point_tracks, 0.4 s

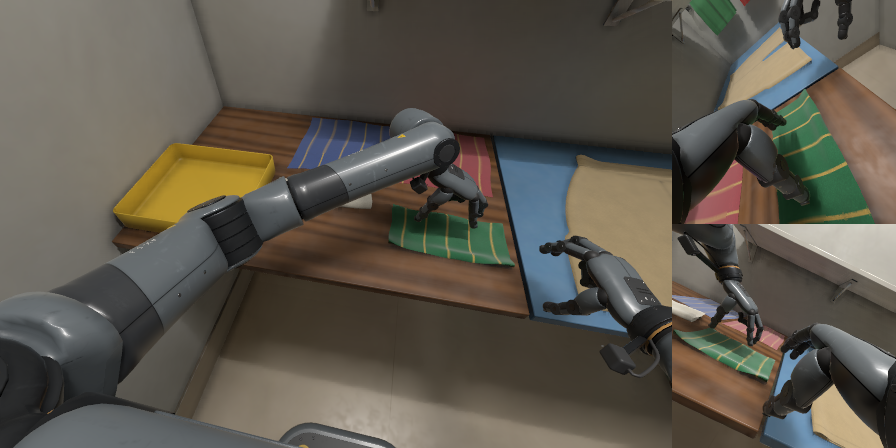R 365 91 507, -18 17 97, 17 -96 20, 78, tips 17 -1 123, 28 94 125, 6 94 124, -13 40 67. L 240 -13 649, 1 65 76, -100 -4 4, 96, tips 17 13 122, 29 -102 125, 6 -107 124, -13 -41 67. Base. Head 11 50. Camera 547, 0 -64 -77
0: (633.3, 277.5, 0.391)
1: (550.9, 306.7, 0.497)
2: (552.7, 248.2, 0.517)
3: (0.017, -0.001, 0.123)
4: (0.028, 0.094, 0.125)
5: (0.006, 0.094, 0.124)
6: (-0.013, 0.040, 0.067)
10: (464.3, 173.7, 0.558)
11: (419.3, 215.8, 0.652)
12: (474.0, 217.9, 0.647)
13: (0.017, 0.013, 0.122)
14: (0.029, -0.102, 0.125)
15: (0.006, -0.107, 0.124)
16: (-0.013, -0.041, 0.067)
base: (0.000, 0.000, 0.000)
head: (0.199, 0.881)

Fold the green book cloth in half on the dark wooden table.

0: (633.3, 277.5, 0.391)
1: (550.9, 306.6, 0.498)
2: (552.7, 248.3, 0.517)
3: (0.017, 0.000, 0.123)
4: (0.028, 0.094, 0.124)
10: (464.4, 177.9, 0.563)
11: (419.9, 218.3, 0.658)
12: (474.8, 222.2, 0.649)
13: (0.017, 0.013, 0.121)
14: (0.029, -0.105, 0.123)
